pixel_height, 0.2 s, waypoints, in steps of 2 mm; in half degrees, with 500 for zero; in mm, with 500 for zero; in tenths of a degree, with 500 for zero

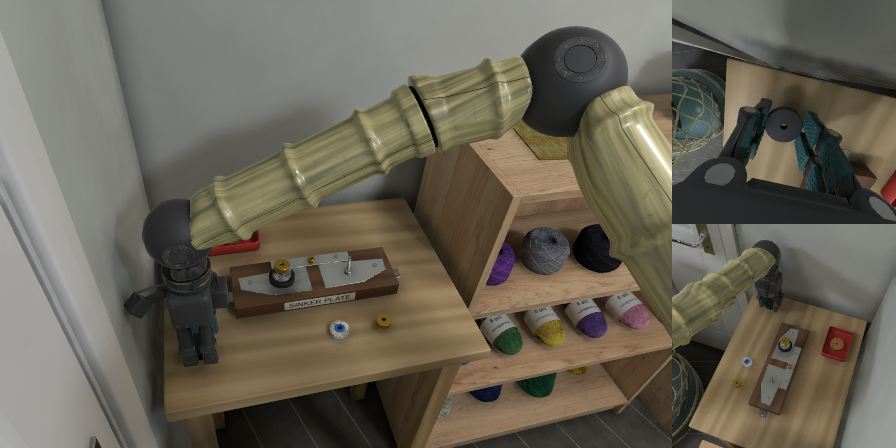R -163 649 445, 0 100 1, -18 -1 98, 43. Base. Camera 1512, 5 66 75, 100 -7 0

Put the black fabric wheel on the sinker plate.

R217319446500522500495 B500500500
